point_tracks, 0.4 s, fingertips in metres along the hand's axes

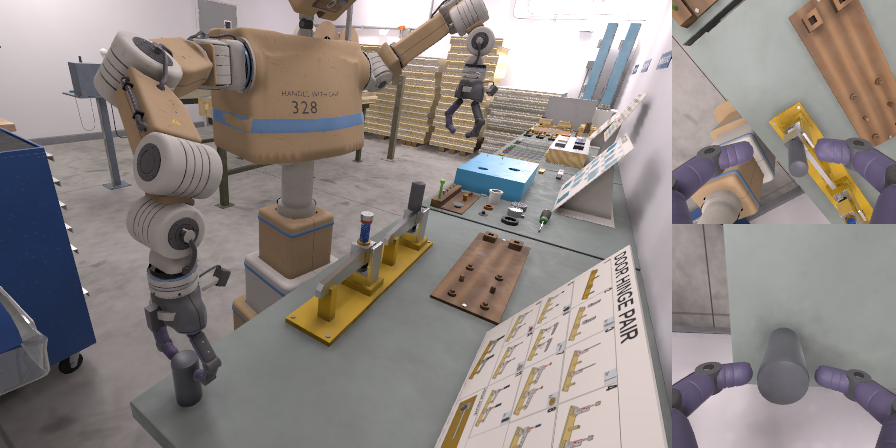R -221 214 528, -8 90 42, 82 30 -49, 47, tips 0 -32 130, 0 31 130. L 346 -246 998, -8 90 42, 39 42 -82, 46, tips 0 32 130, 0 -31 131. Base. Camera 1311, 8 -90 -42
0: (176.5, 302.0, 0.477)
1: (172.0, 357.1, 0.544)
2: (199.8, 379.4, 0.511)
3 thumb: (0.000, -0.032, 0.130)
4 index: (0.000, 0.031, 0.130)
10: (469.0, 89.5, 0.947)
11: (466.9, 137.7, 0.971)
12: (450.9, 132.6, 1.025)
13 thumb: (0.000, 0.032, 0.130)
14 index: (0.000, -0.031, 0.131)
base: (0.000, 0.000, 0.000)

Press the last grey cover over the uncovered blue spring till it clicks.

0: (176.0, 302.2, 0.477)
1: (175.9, 360.7, 0.538)
2: (194.7, 375.8, 0.516)
3 thumb: (0.000, -0.021, 0.130)
4 index: (0.000, 0.019, 0.130)
10: (469.0, 89.5, 0.947)
11: (467.0, 137.7, 0.970)
12: (450.9, 132.5, 1.025)
14 index: (0.000, -0.032, 0.131)
